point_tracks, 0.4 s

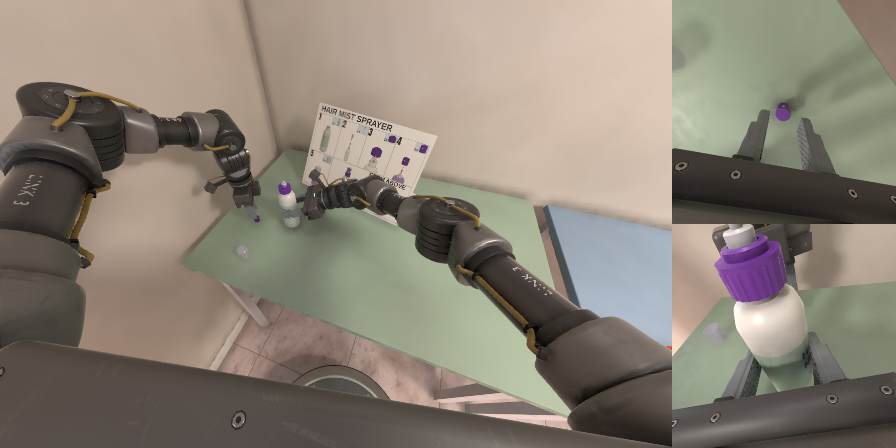R -155 -52 730, -93 19 33, 7 -77 64, 50. L -279 -44 755, 0 64 77, -19 -76 63, 33. Base. Camera 600, 0 -64 -77
0: (320.9, 198.9, 0.690)
1: (285.2, 215.0, 0.708)
2: (289.7, 199.6, 0.752)
10: (240.9, 182.3, 0.662)
11: (252.7, 204.4, 0.771)
12: (252.0, 215.8, 0.738)
base: (0.000, 0.000, 0.000)

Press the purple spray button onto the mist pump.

0: (320.8, 198.8, 0.691)
1: (285.5, 213.8, 0.711)
2: (289.4, 200.5, 0.750)
10: (244.4, 190.2, 0.686)
11: (255.4, 210.6, 0.795)
12: (254.8, 221.9, 0.762)
